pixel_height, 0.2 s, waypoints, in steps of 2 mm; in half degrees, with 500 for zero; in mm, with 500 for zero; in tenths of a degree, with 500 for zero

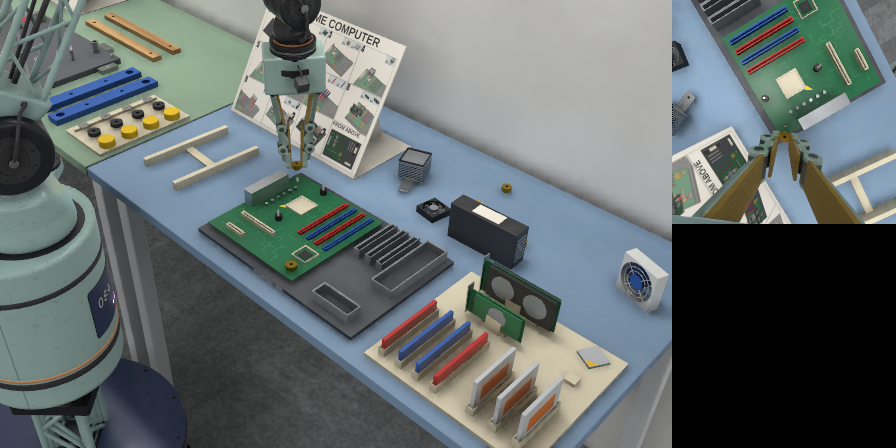R -78 890 1392, 0 100 0, -99 0 -12, 19. Base. Camera 1744, 0 61 79, 100 -1 0

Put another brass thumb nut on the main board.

R295157426500500500481 B500500500
